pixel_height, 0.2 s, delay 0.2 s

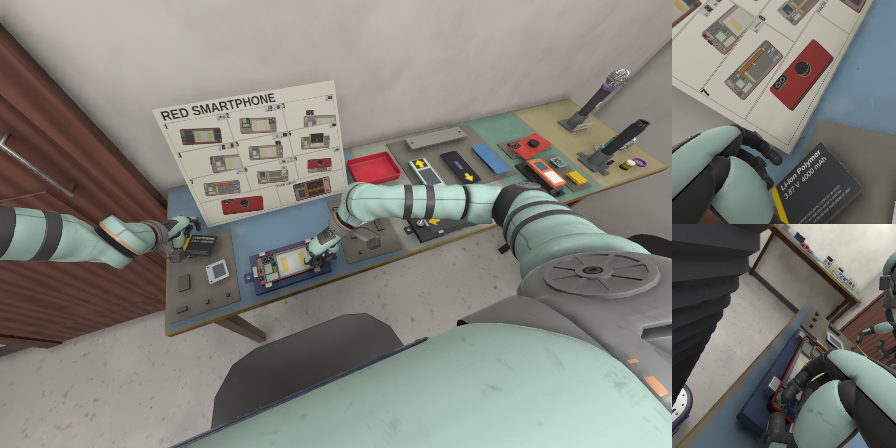R -24 567 240, 0 99 -13, -95 -5 -32, 5, tips 15 26 90, 15 52 91, 6 36 62. L -350 550 287, 1 100 -1, -4 -1 -100, 41, tips 13 -3 99, 12 -76 100, 6 -37 62. Base. Head -20 54. Camera 585, 2 85 53, 100 -2 0

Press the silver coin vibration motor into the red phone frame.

R321264003500500500501t500500500i500501500m500500500 L193241035500500500499t500500500i500500500m500500500 B500500500
